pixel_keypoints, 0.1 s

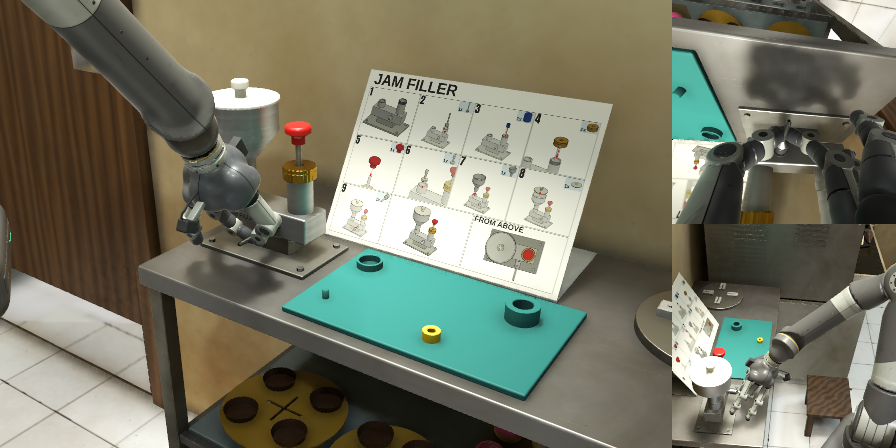R -131 15 1161, 26 60 76, -86 -21 47, 0, tips 0 -12 175, 30 94 176, 0 11 177, -30 95 176. Base. Camera 562, -1 -91 -41

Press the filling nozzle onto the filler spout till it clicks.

R391435506425511506414507506t500519490i500500500m500467481r500500500 B500500500
